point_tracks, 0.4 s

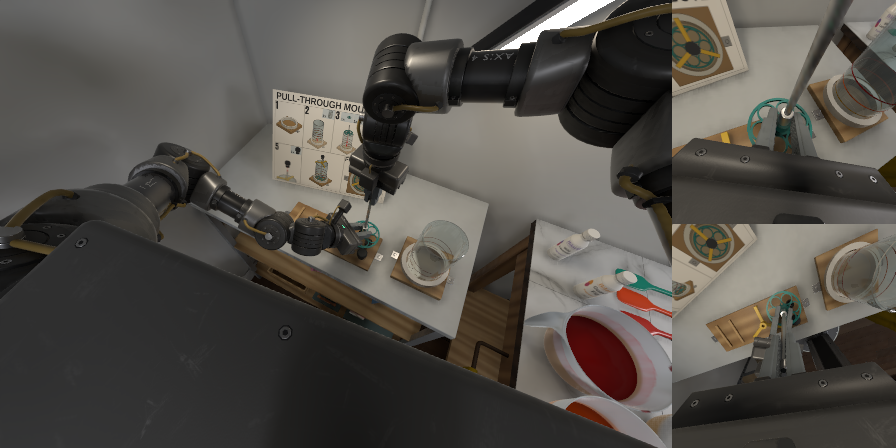R 85 -62 581, 0 52 85, 80 51 -31, 7. L 83 19 714, 71 -5 70, 50 74 -45, 20. Base. Head 21 59. Camera 707, 0 -51 -86
0: (378.3, 159.5, 0.478)
1: (365.7, 194.2, 0.585)
2: (375.4, 199.7, 0.576)
10: (334.2, 232.7, 0.629)
11: (367.1, 234.7, 0.705)
12: (359.7, 224.5, 0.722)
base: (0.000, 0.000, 0.000)
head: (0.371, 1.031)

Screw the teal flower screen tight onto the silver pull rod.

0: (377.8, 160.0, 0.478)
1: (370.1, 194.0, 0.586)
2: (371.1, 200.8, 0.575)
10: (334.1, 232.7, 0.628)
11: (365.1, 232.1, 0.708)
12: (361.4, 227.0, 0.717)
head: (0.372, 1.028)
